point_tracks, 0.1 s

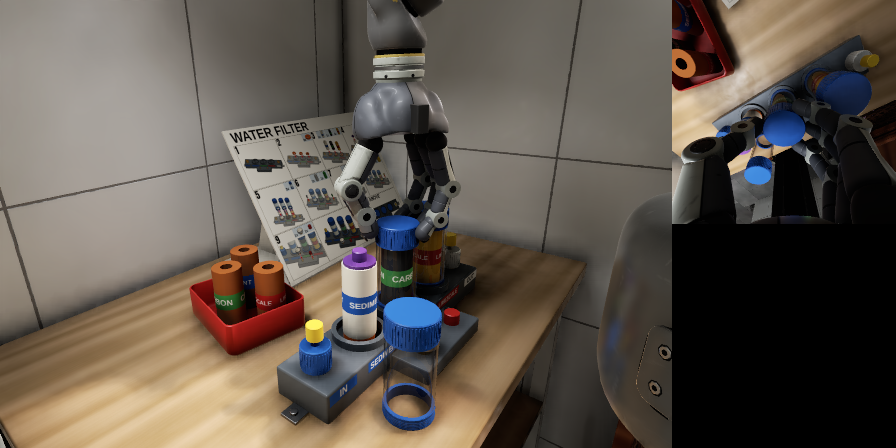R 81 -6 562, 4 94 34, 96 -13 26, 55, tips 0 -39 175, 30 19 177, 0 39 178, -30 23 178. Camera 1081, -3 -94 -34
0: (397.1, 126.8, 0.521)
1: (369.8, 222.3, 0.552)
2: (421.3, 214.9, 0.572)
3: (0.000, -0.039, 0.175)
4: (0.030, 0.019, 0.177)
5: (0.000, 0.039, 0.178)
6: (-0.030, 0.023, 0.178)

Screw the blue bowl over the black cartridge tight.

0: (397.6, 127.2, 0.520)
1: (368.1, 223.0, 0.551)
2: (423.6, 215.4, 0.571)
3: (0.000, -0.042, 0.175)
4: (0.030, 0.024, 0.177)
5: (0.000, 0.042, 0.178)
6: (-0.030, 0.025, 0.177)
